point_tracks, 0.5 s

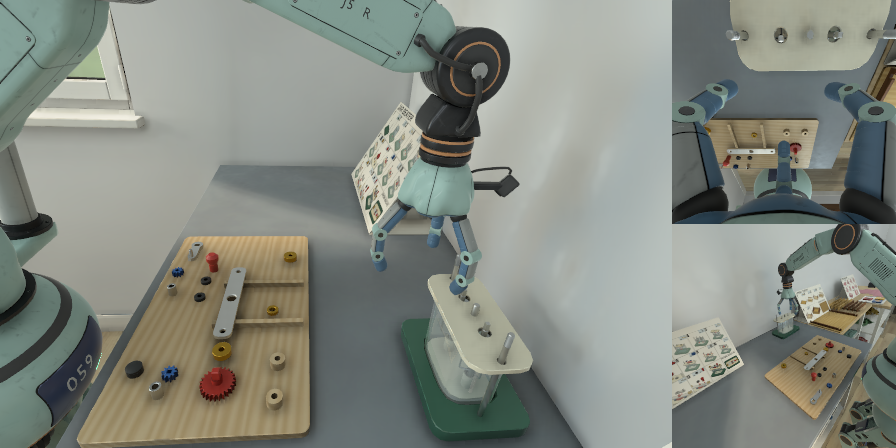R 122 52 500, -4 87 49, -43 43 -79, 104, tips 0 -64 147, 50 29 147, -51 29 147. Base. Camera 492, 4 -87 -49
0: (437.9, 180.4, 0.440)
1: (432.3, 239.3, 0.549)
2: (410.6, 285.4, 0.451)
3: (0.000, -0.064, 0.147)
4: (0.050, 0.029, 0.147)
5: (-0.051, 0.029, 0.147)
base: (0.000, 0.000, 0.000)

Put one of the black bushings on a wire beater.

0: (360.4, 192.6, 0.479)
1: (364.7, 250.3, 0.574)
2: (342.7, 281.4, 0.505)
3: (0.000, -0.048, 0.147)
4: (0.032, 0.018, 0.138)
5: (-0.032, 0.018, 0.138)
